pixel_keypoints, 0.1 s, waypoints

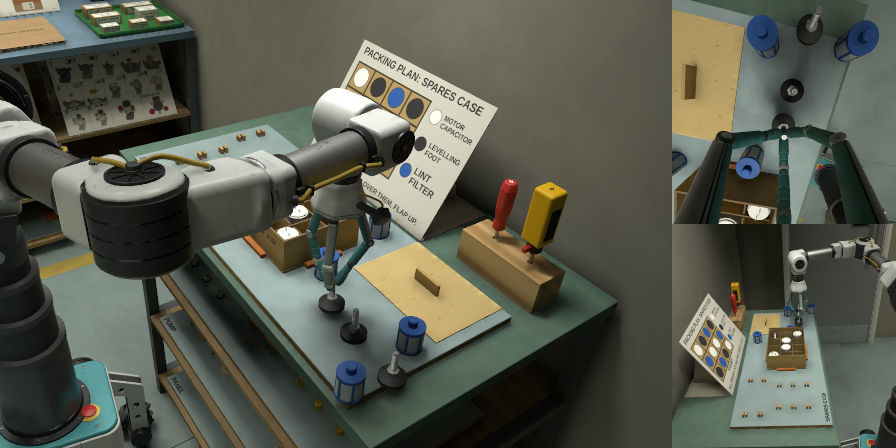R -6 94 1053, -7 82 57, -95 12 -29, 4, tips 0 -9 198, 8 4 199, -6 3 199. Base. Camera 764, 7 -82 -57

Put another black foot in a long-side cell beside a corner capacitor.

R498447479501538481484542480t500511496i484491493m517490492 B500499500
